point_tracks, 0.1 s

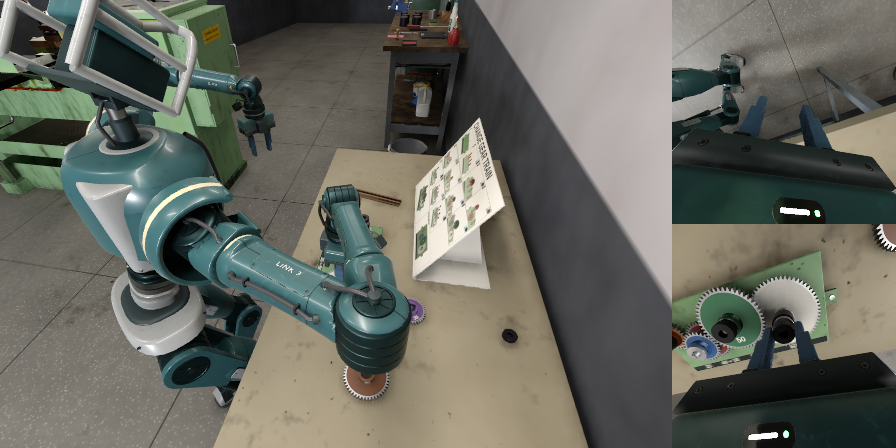R 14 113 782, 2 75 66, -26 64 -72, 28. L -256 -257 1147, 3 75 66, 77 -44 46, 46. Base. Camera 687, -3 -75 -66
0: (340.6, 233.8, 0.702)
1: (343.6, 263.5, 0.799)
2: (338.5, 278.8, 0.764)
10: (254.2, 114.8, 1.067)
11: (269.1, 145.2, 1.162)
12: (252.3, 151.7, 1.131)
base: (0.000, 0.000, 0.000)

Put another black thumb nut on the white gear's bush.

0: (341.2, 233.8, 0.704)
1: (344.9, 268.4, 0.788)
2: (338.7, 273.5, 0.777)
10: (254.4, 114.7, 1.068)
11: (269.3, 145.2, 1.162)
12: (252.5, 151.6, 1.131)
